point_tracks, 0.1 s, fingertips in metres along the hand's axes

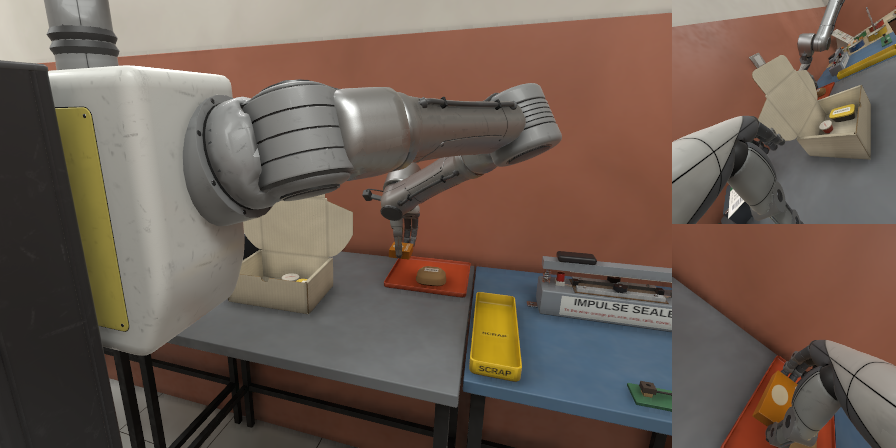R 174 63 1109, 0 96 28, 31 -27 91, 64, tips 12 9 134, 25 90 135, 6 90 135, -11 90 131. L -378 26 1074, 29 87 39, -86 42 -30, 104, tips 9 10 133, 25 -112 135, 6 -113 135, -12 -114 131. Base. Camera 1265, -2 -96 -28
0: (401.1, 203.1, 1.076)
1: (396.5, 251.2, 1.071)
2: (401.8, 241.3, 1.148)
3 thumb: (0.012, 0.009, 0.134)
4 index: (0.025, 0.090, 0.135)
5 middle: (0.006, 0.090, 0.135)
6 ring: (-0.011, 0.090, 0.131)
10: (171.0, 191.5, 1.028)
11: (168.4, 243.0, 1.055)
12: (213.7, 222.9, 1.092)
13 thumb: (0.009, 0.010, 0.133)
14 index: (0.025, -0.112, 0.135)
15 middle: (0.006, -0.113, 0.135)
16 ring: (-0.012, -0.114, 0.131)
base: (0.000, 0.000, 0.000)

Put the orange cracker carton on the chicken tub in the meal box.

0: (396.6, 202.9, 1.054)
1: (392.4, 251.0, 1.056)
2: (397.1, 242.7, 1.119)
3 thumb: (0.012, 0.020, 0.133)
4 index: (0.025, 0.085, 0.135)
5 middle: (0.006, 0.086, 0.135)
6 ring: (-0.011, 0.088, 0.131)
10: (170.7, 191.5, 1.027)
11: (168.3, 243.0, 1.055)
12: (213.4, 222.9, 1.092)
13 thumb: (0.008, 0.010, 0.133)
16 ring: (-0.011, -0.114, 0.131)
